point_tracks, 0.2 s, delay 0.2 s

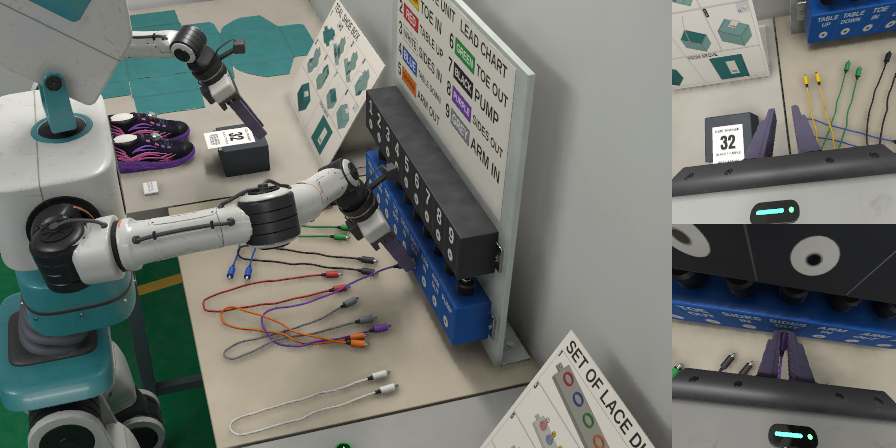R 139 73 1818, 53 60 60, 26 56 -79, 13. L -175 -214 2054, 51 61 61, 27 56 -79, 27. Base. Camera 2047, -2 -81 -58
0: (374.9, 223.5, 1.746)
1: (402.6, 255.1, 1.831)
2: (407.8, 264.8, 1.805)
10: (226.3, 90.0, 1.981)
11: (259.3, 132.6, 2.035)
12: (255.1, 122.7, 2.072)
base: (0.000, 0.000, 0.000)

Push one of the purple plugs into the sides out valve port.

0: (373.3, 223.8, 1.745)
1: (401.9, 257.4, 1.825)
2: (405.1, 263.4, 1.809)
10: (228.0, 90.4, 1.983)
11: (260.8, 133.0, 2.037)
12: (256.6, 123.1, 2.074)
base: (0.000, 0.000, 0.001)
